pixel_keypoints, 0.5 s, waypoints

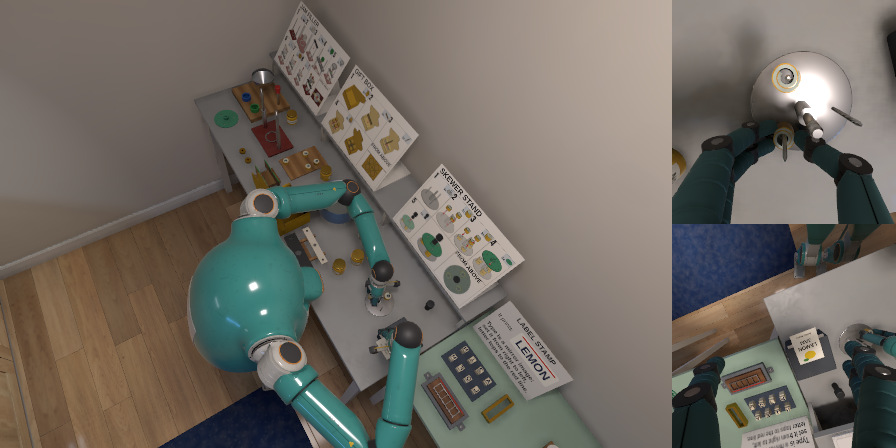R 165 395 1227, -7 49 87, -21 -86 46, 126, tips 0 -75 146, 12 74 147, -12 74 147. L 139 272 1555, -7 49 87, -1 87 -49, 18, tips 0 19 146, 12 -15 147, -12 -17 146. Base. Camera 2280, 7 -49 -87

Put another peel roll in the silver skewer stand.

R561680500 L540586497535613495535594499t500503500i500497500m500496500 B500500500
